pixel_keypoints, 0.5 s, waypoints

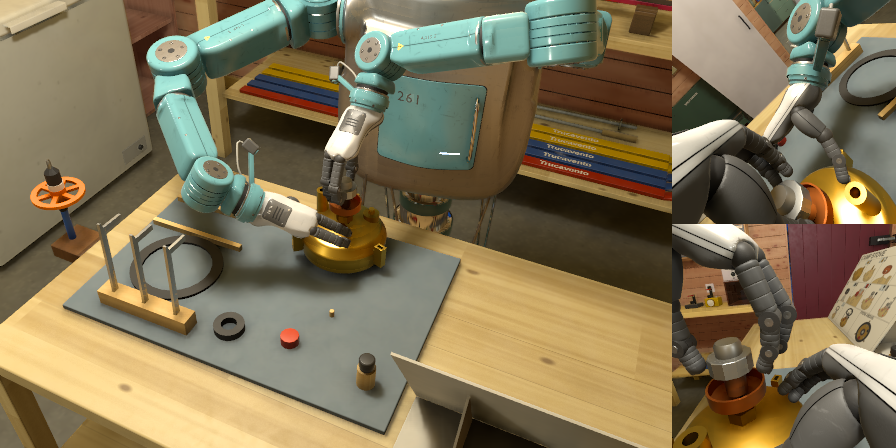R -14 5 1106, 55 21 81, 71 38 -59, 65, tips 18 7 125, 21 86 125, 6 88 124. L 10 -64 1087, -2 77 63, 45 -56 70, 47, tips 16 -16 124, 21 -78 126, 4 -78 125. Base. Camera 792, 1 -77 -64

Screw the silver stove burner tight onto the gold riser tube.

R449482503475492502508518505t497501500i500500500m499498500 L507351499497427501515461497t500500500i500500500m500500500 B500500500
